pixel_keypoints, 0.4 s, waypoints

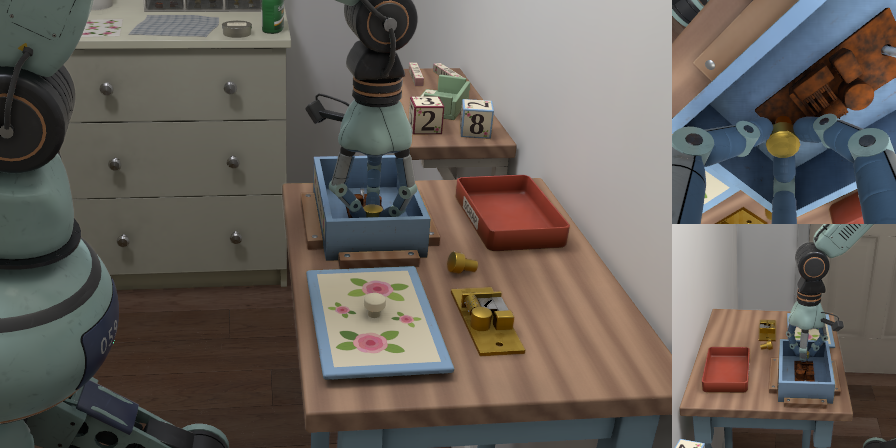R 48 -19 1097, -1 89 46, 89 -20 41, 20, tips 0 -18 145, 15 8 145, -16 10 146. Base. Camera 541, 2 -88 -47

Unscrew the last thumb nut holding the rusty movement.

R539345499534482497538469502t500513494i485491491m517490490 B500500500
